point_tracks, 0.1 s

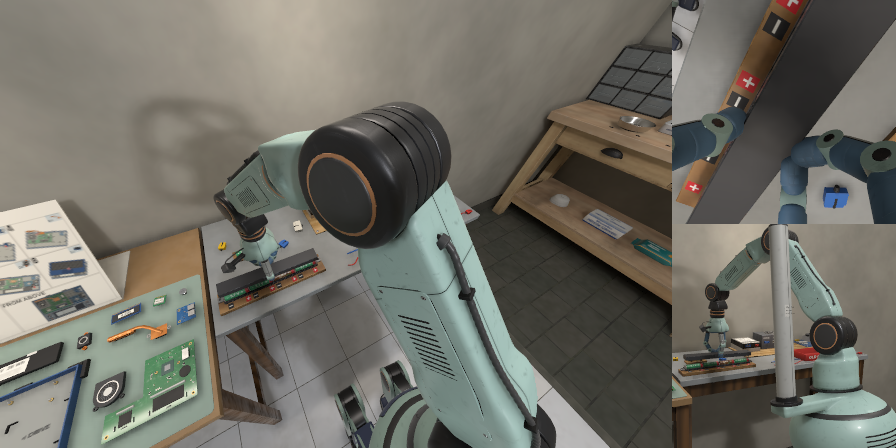R -196 123 644, 0 68 74, -45 -66 60, 23, tips 0 -35 146, 5 11 139, -5 11 140. Camera 625, 0 -68 -73
0: (255.9, 239.9, 0.555)
1: (268.8, 271.7, 0.631)
2: (264.7, 260.0, 0.657)
3: (0.000, -0.035, 0.146)
4: (0.005, 0.011, 0.139)
5: (-0.005, 0.011, 0.140)

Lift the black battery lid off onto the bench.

0: (254.3, 236.2, 0.545)
1: (267.8, 269.3, 0.620)
2: (263.6, 257.2, 0.647)
3: (0.000, 0.016, 0.112)
4: (-0.011, -0.018, 0.117)
5: (0.013, -0.020, 0.115)
